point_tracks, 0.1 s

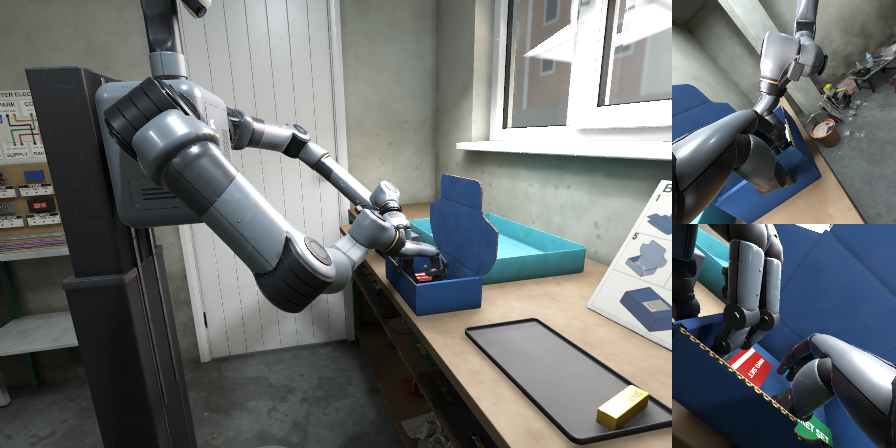R 229 143 915, 31 91 27, 92 -36 14, 31, tips 17 23 124, 26 71 125, 6 71 124, -13 40 66. L 164 91 1000, 9 99 -11, -11 12 99, 21, tips 17 -28 124, 25 -66 125, 6 -65 124, -13 -40 66. Base. Camera 1192, -6 -97 -23
0: (414.0, 236.9, 0.882)
1: (417.1, 283.7, 0.911)
2: (435.1, 275.8, 0.918)
3: (0.017, 0.023, 0.124)
4: (0.026, 0.071, 0.125)
5: (0.006, 0.071, 0.124)
6: (-0.013, 0.040, 0.066)
10: (390.1, 212.9, 1.013)
11: (392.7, 256.3, 1.020)
12: (396.9, 255.8, 0.980)
13: (0.017, -0.028, 0.124)
14: (0.025, -0.066, 0.125)
15: (0.006, -0.065, 0.124)
16: (-0.013, -0.040, 0.066)
base: (0.000, 0.000, 0.000)

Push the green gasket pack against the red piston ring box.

0: (417.7, 237.3, 0.880)
1: (420.6, 284.3, 0.909)
2: (438.7, 276.4, 0.917)
3: (0.017, 0.023, 0.123)
10: (390.2, 213.0, 1.013)
11: (392.9, 256.3, 1.020)
12: (397.0, 255.9, 0.980)
15: (0.006, -0.066, 0.125)
base: (0.000, 0.000, 0.001)
